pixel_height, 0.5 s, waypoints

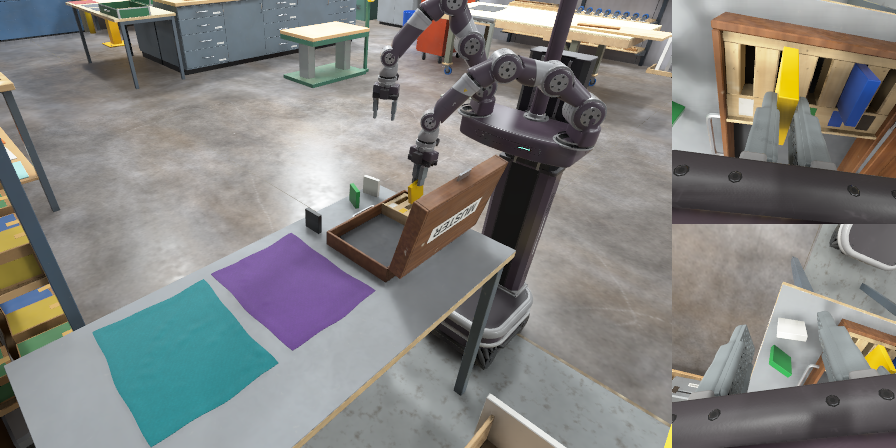R 198 607 1639, 0 100 0, 96 1 -28, 60. L 309 753 1374, -8 99 -9, 68 -1 -74, 15. Base. Camera 893, 1 57 82, 100 -1 0

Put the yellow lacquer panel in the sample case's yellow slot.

R383114286500500500500 L414182140499498501485 B500500500
